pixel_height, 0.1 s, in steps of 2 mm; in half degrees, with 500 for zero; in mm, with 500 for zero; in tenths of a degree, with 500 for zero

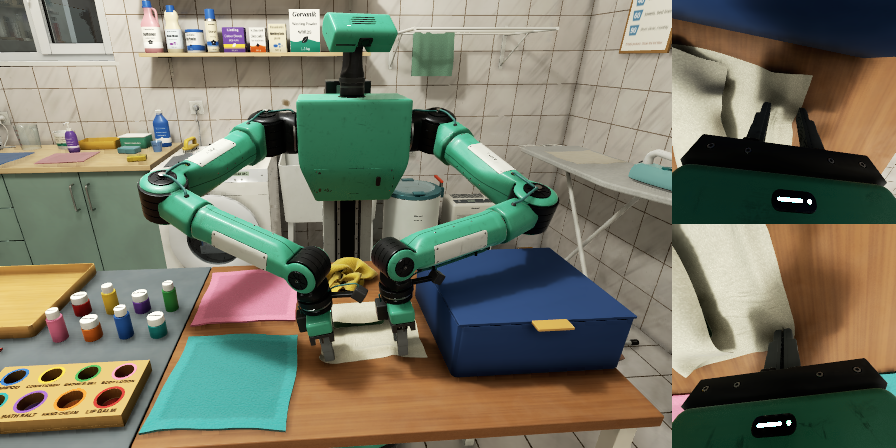R -18 576 663, 18 98 1, 7 0 -100, 1. L 138 571 690, 12 99 2, 7 1 -100, 36. Base. Camera 1391, 0 39 92, 100 0 0

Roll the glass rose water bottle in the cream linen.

R328353406500500500502 L399342410500500500500 B500500500
